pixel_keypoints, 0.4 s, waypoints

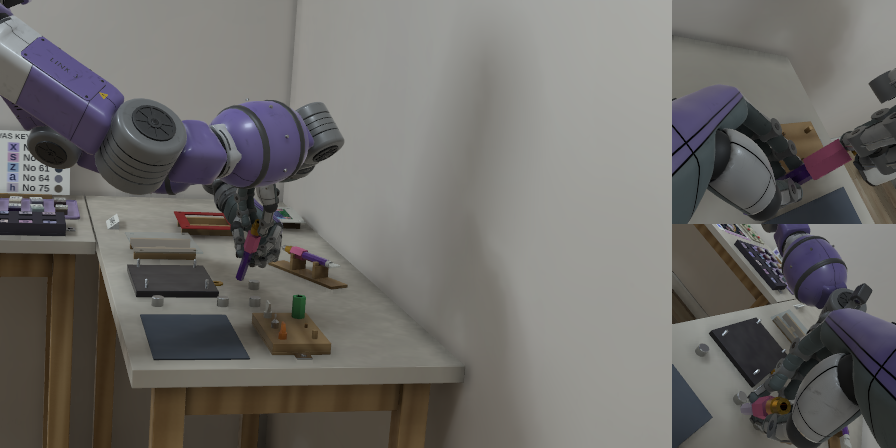R -125 -2 1752, -12 88 46, -56 -44 70, 21, tips 15 29 124, 24 64 125, 7 65 126, -10 40 66. L -141 49 1805, -20 60 -77, -94 -35 -4, 7, tips 16 -35 123, 25 -57 126, 7 -57 125, -10 -42 56. Base. Camera 528, 8 -98 -20

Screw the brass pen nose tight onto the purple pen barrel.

R414407486434499506405497492t500500500i500500500m500500500r500500499 L430478500407540500418547500t508456472i493525487m497524485r500500500 B500500500
